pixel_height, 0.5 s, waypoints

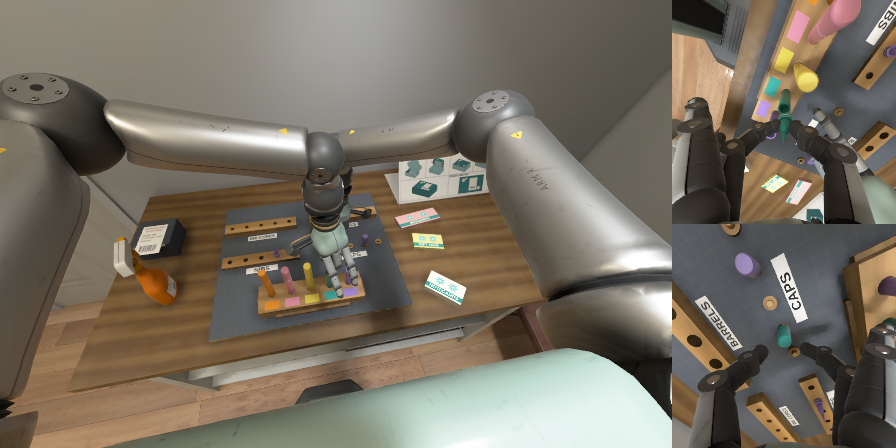R 2 615 454, -1 100 -4, -17 -4 -98, 36, tips 0 -28 145, 23 97 134, 0 26 146, -23 101 131. L -16 529 308, 3 100 -5, -51 6 86, 7, tips 0 14 144, 23 -88 140, 0 -10 146, -23 -78 145. Base. Camera 712, 0 78 63, 100 0 0

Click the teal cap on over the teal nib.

R335235088501501500501t500500500i500504496m500501500r500502498 L329263174499500500493t500486494i500499500m500522489r500500500 B500500500
